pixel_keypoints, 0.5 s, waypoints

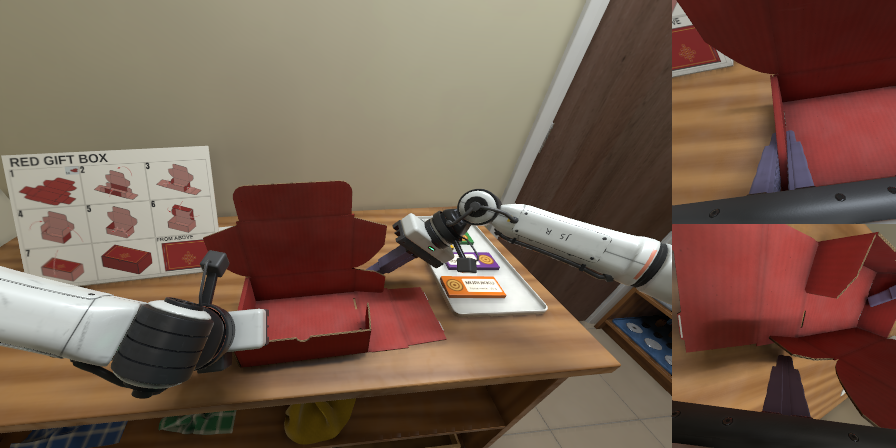R 84 113 573, -65 55 53, -76 -47 -45, 0. L -169 193 467, -6 34 94, 99 -7 9, 9. Base. Camera 450, 0 -82 -57

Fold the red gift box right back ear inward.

R572570356533609395526606395 L387659504415653501404655503 B500500500
